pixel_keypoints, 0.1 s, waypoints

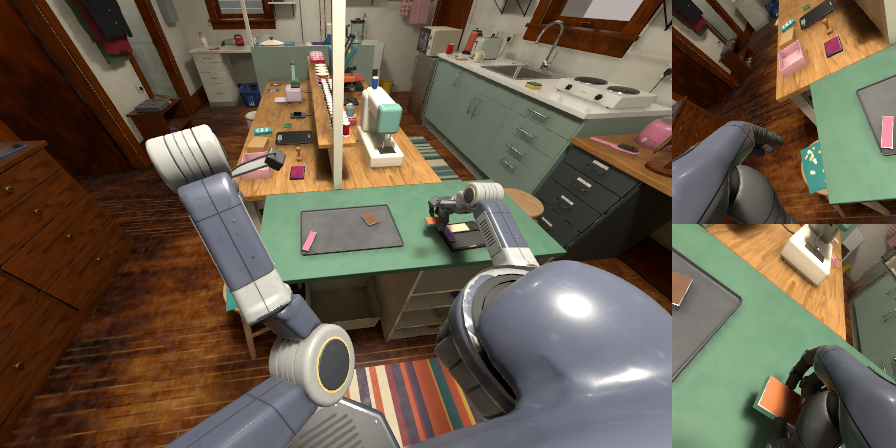R 346 -5 788, 0 70 71, -5 -71 70, 19, tips 17 23 107, 18 70 107, 6 44 63, -10 42 56, -22 42 51. L -208 -7 489, 0 70 71, 45 63 -63, 96, tips 15 12 123, 21 -106 124, 4 -106 125, -13 -107 122, -28 -104 102. Camera 616, 0 -70 -71

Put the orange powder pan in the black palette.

R632463495620506502617500489t501513496i502487495m500500500r500499500l501499501 L385423501
